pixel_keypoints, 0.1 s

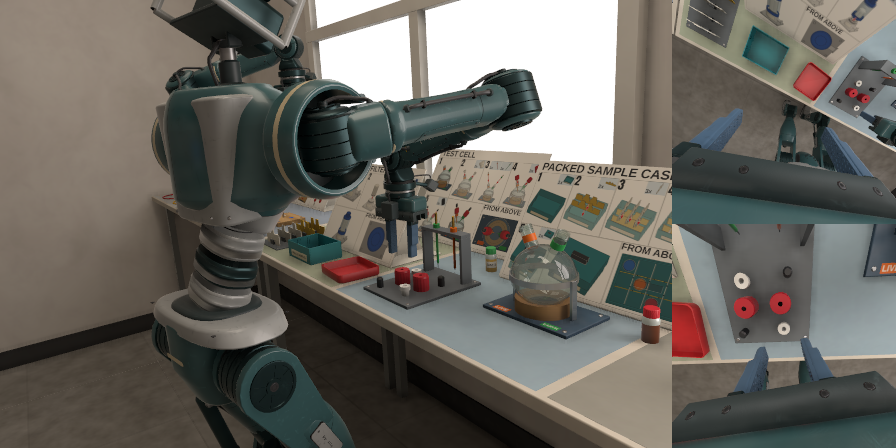R 147 56 1161, 7 97 23, 66 13 -74, 46. L -99 -239 1355, 9 97 23, 71 10 -69, 110. Base. Camera 448, -9 -97 -23

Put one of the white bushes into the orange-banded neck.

R564483507556558505575565511 L456290500 B500500500
